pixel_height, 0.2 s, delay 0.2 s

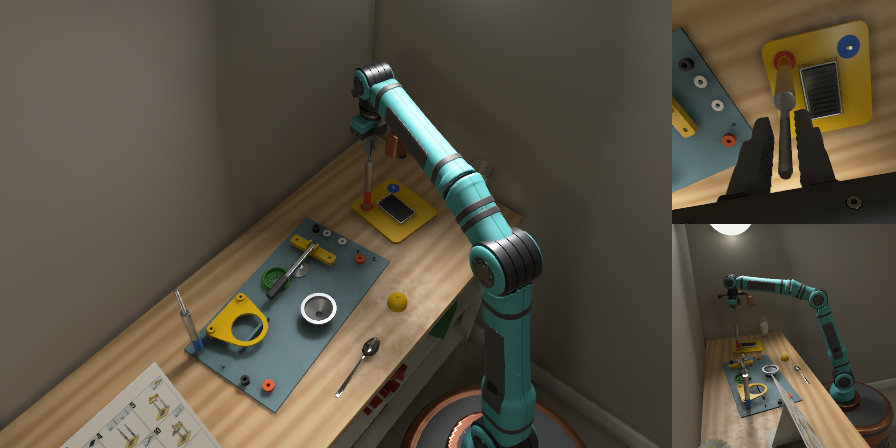R 90 1083 1166, 0 100 0, 75 0 66, 18. Base. Camera 1347, 0 77 64, 100 0 0

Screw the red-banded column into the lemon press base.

R369147264500425500500 B500500500
